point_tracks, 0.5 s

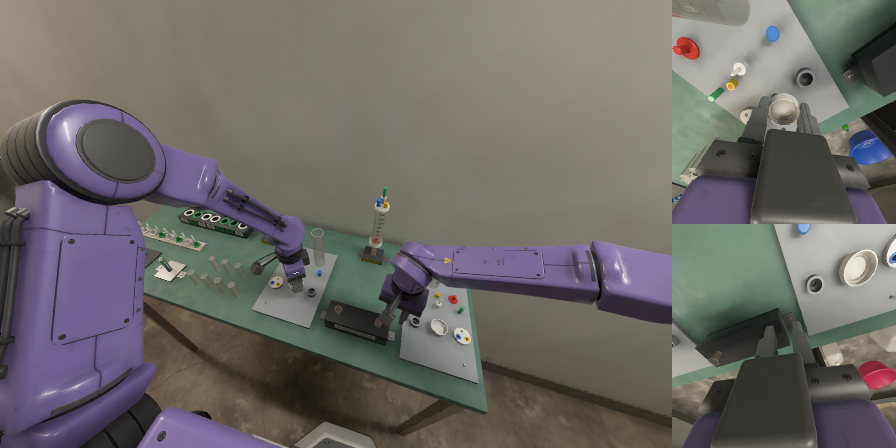R 152 230 570, 0 73 68, 89 32 -34, 24. L -119 171 668, 0 73 68, 38 63 -67, 42. Base. Camera 644, 0 -73 -68
0: (404.5, 288.2, 0.489)
1: (386.2, 309.5, 0.578)
2: (403.2, 317.4, 0.563)
10: (289.4, 254.8, 0.586)
11: (297.9, 288.9, 0.647)
12: (292.4, 272.2, 0.688)
base: (0.000, 0.000, 0.000)

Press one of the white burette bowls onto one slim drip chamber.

0: (445.6, 293.8, 0.494)
1: (417.9, 307.2, 0.596)
2: (442.4, 329.5, 0.555)
10: (325.0, 266.4, 0.509)
11: (329.9, 301.9, 0.574)
12: (323.1, 285.9, 0.608)
